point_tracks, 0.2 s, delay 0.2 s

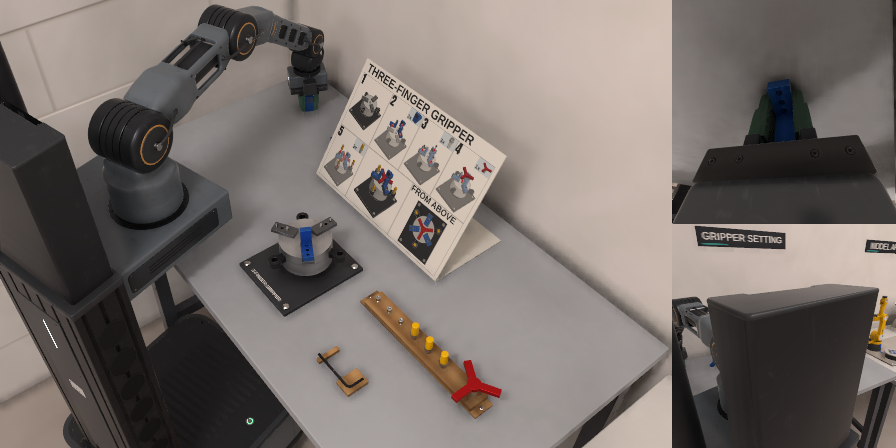R -73 -319 1912, 1 69 72, 98 -16 14, 22. Base. Camera 1162, -1 -70 -72
0: (305.7, 63.0, 1.826)
1: (299.5, 102.9, 1.909)
2: (315.1, 100.8, 1.915)
base: (0.000, 0.000, 0.000)

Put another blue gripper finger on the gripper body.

0: (303.9, 57.0, 1.802)
1: (301.6, 97.1, 1.887)
2: (309.7, 96.2, 1.889)
